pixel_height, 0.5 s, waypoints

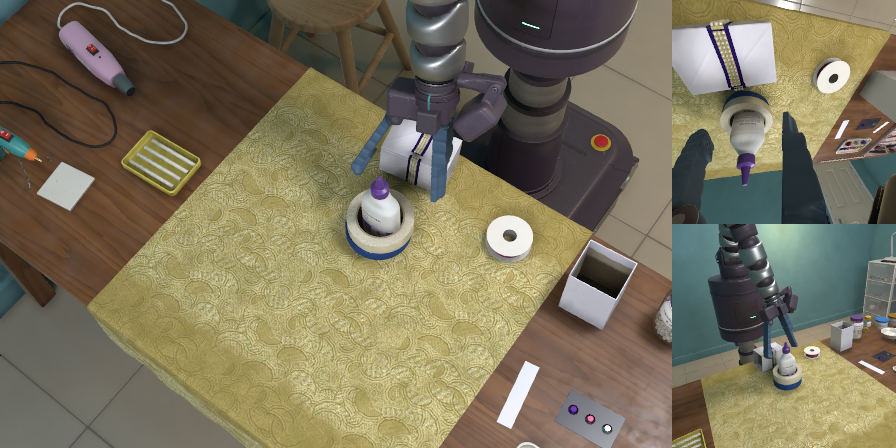R 73 1332 773, -2 92 -39, 93 -12 -34, 116. Camera 1448, -5 88 47, 100 6 0

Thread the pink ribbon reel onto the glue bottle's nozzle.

R501190118506482507482
